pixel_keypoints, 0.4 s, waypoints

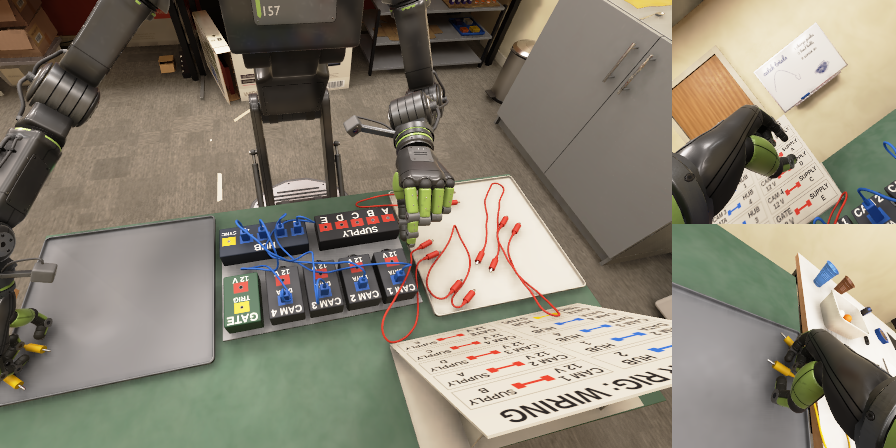R -541 224 567, -4 56 83, -15 81 -56, 13, tips 17 27 107, 17 67 108, 6 43 74, -10 40 66, -22 39 60. L 109 17 476, -4 99 15, -1 -15 99, 12, tips 15 -27 124, 15 -66 125, 6 -43 74, -10 -41 66, -21 -39 59. Base. Camera 625, 5 -56 -82

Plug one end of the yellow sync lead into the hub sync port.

R149657516212668516197701511t500500500i499500500m500500500r500500500l500500500 L576394500568512504573518495t500500500i500500500m500500500r500500499l501501499 B500500500
